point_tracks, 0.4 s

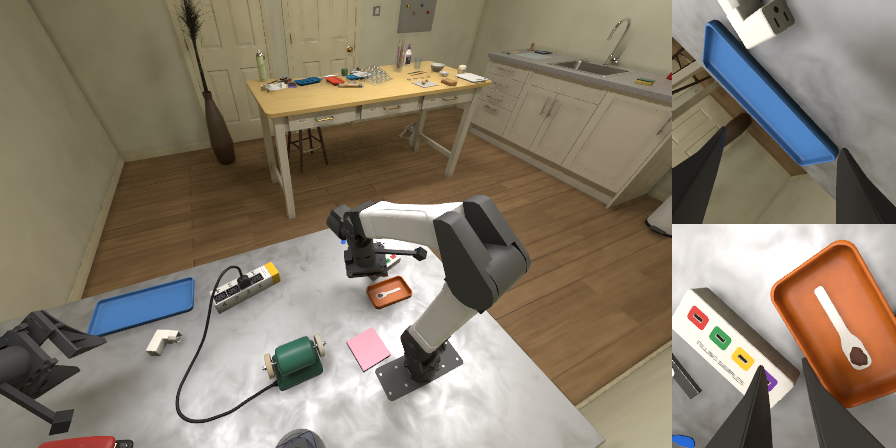R 134 126 736, 21 53 82, 1 84 -55, 25. L -489 260 527, 3 3 100, -68 73 -1, 75. Camera 652, 0 -74 -67
0: (380.8, 249.0, 0.637)
1: (383.0, 261.4, 0.748)
2: (384.9, 276.7, 0.723)
10: (9.7, 392.6, 0.407)
11: (68.6, 373.9, 0.527)
12: (101.8, 338.1, 0.528)

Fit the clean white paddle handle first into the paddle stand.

0: (380.1, 230.2, 0.669)
1: (377.9, 245.3, 0.782)
2: (371.0, 258.9, 0.759)
